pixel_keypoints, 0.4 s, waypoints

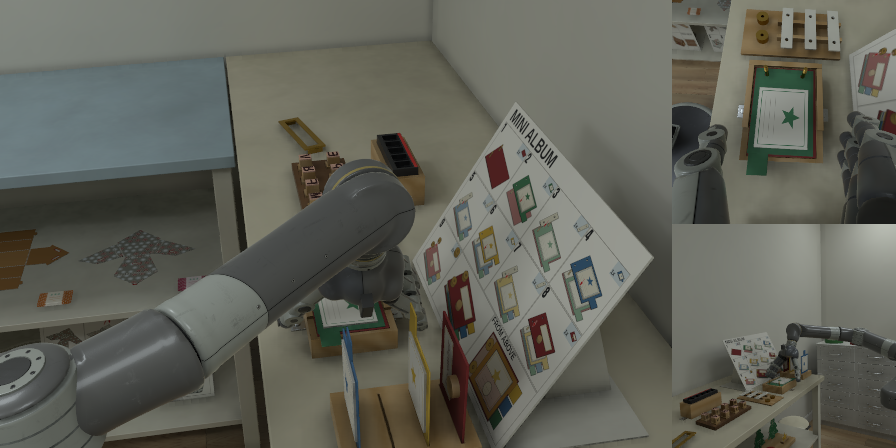R 22 117 1143, -5 49 87, 99 -10 11, 152, tips 0 -90 177, 30 92 178, 0 88 179, -30 91 178. Base. Camera 746, -3 -86 -52

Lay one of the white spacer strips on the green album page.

R521554498456623497571602498t500508499i500488500m500492500r500489501
